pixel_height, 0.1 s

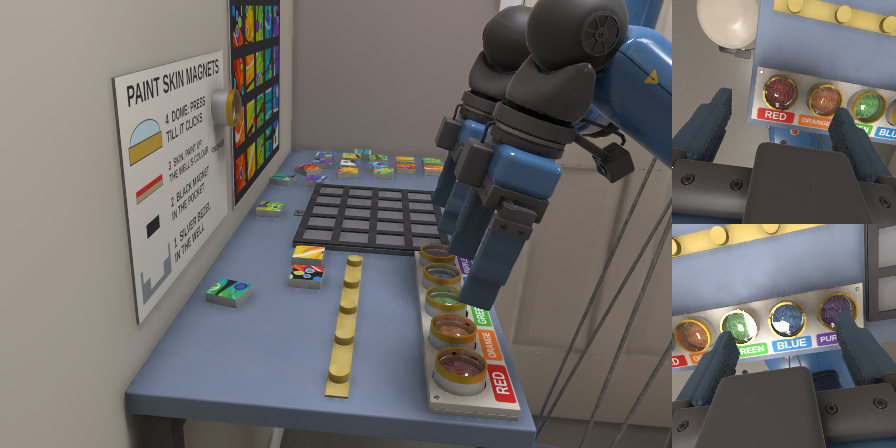R 156 245 689, -25 97 1, 8 1 100, 94. L 137 226 479, -25 97 2, 9 0 100, 94. Base. Camera 362, 1 36 93, 100 -4 0

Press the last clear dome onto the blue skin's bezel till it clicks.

R448195137500500500500 L471259143500500500500 B500500500
